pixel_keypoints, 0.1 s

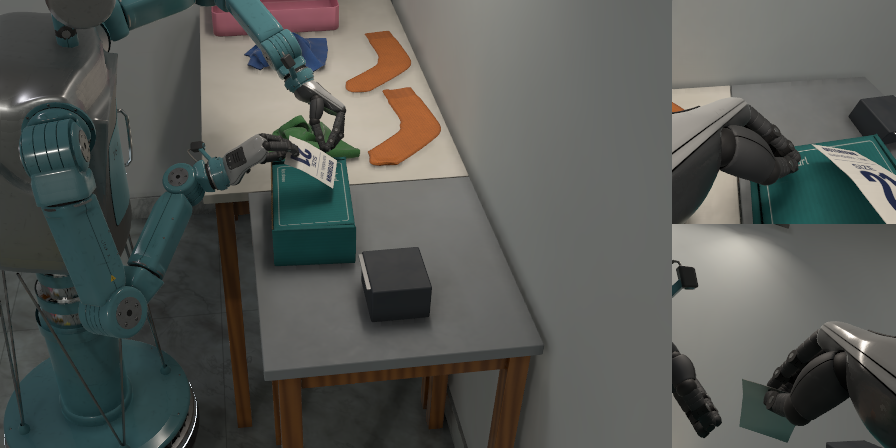R -85 -147 1725, 84 -8 54, 46 -42 -78, 0, tips 16 30 122, 21 42 122, 4 45 123. L -22 -161 1823, -6 99 -15, -96 -10 -26, 0, tips 14 -43 123, 22 -49 125, 5 -48 124. Base. Camera 1119, 0 -80 -60

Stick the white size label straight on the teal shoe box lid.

R402397502455397503459389503t500506499i499497499m500497499 L492299500t501500500i499501500m499499501 B500500500
